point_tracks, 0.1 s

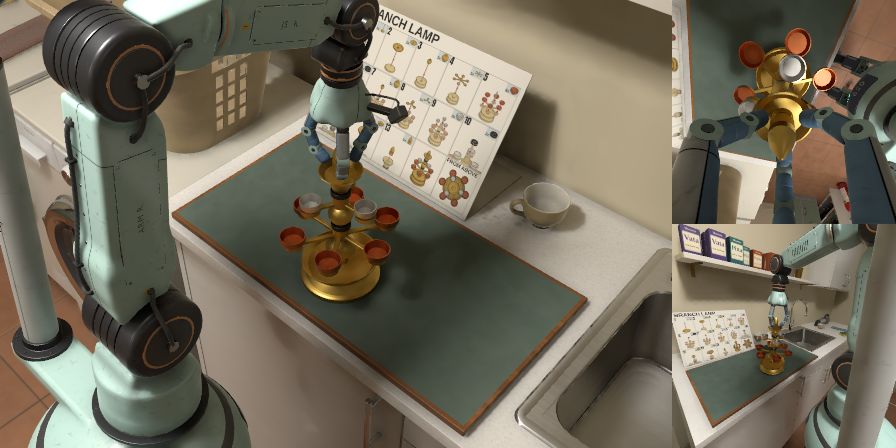R 7 -99 1174, -1 72 70, -83 38 -40, 37, tips 0 -26 146, 23 13 146, -23 13 146. Base. Camera 1014, 0 -72 -69
0: (340.2, 93.9, 1.090)
1: (354.5, 152.6, 1.185)
2: (323.9, 165.4, 1.162)
3: (0.000, -0.026, 0.146)
4: (0.023, 0.013, 0.146)
5: (-0.023, 0.013, 0.146)
base: (0.000, 0.000, 0.000)

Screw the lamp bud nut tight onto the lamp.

0: (340.3, 93.9, 1.090)
1: (351.5, 154.0, 1.183)
2: (327.0, 164.1, 1.165)
3: (0.000, -0.017, 0.146)
4: (0.015, 0.008, 0.146)
5: (-0.016, 0.009, 0.146)
